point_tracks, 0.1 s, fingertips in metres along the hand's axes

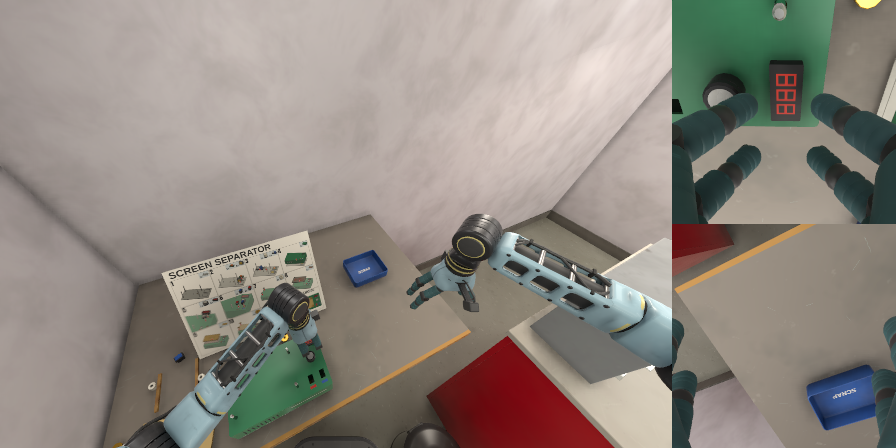R 257 185 560, 0 73 68, -100 0 0, 112, tips 19 -66 131, 19 66 131, -19 66 131, -19 -66 131. L -77 323 641, 11 69 71, -41 -62 67, 30, tips 19 23 131, 19 -23 131, -19 -23 131, -19 23 131. Base. Head 0 43. Camera 785, 0 -73 -68
0: (455.5, 268.5, 0.478)
1: (464.2, 296.8, 0.560)
2: (411.6, 296.9, 0.560)
3 thumb: (0.019, -0.066, 0.131)
4 index: (0.019, 0.066, 0.131)
5 middle: (-0.019, 0.066, 0.131)
6 ring: (-0.019, -0.066, 0.131)
10: (298.5, 319.8, 0.556)
11: (305.3, 327.7, 0.658)
12: (311.0, 344.4, 0.625)
13 thumb: (0.019, 0.023, 0.131)
14 index: (0.019, -0.023, 0.131)
15 middle: (-0.019, -0.023, 0.131)
16 ring: (-0.019, 0.023, 0.131)
base: (0.000, 0.000, 0.000)
head: (0.000, 0.751)

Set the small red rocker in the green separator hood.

0: (455.5, 268.7, 0.478)
1: (464.2, 296.9, 0.560)
2: (411.6, 297.0, 0.560)
10: (296.9, 319.0, 0.554)
11: (303.8, 327.1, 0.656)
12: (310.2, 343.2, 0.624)
16 ring: (-0.019, 0.022, 0.131)
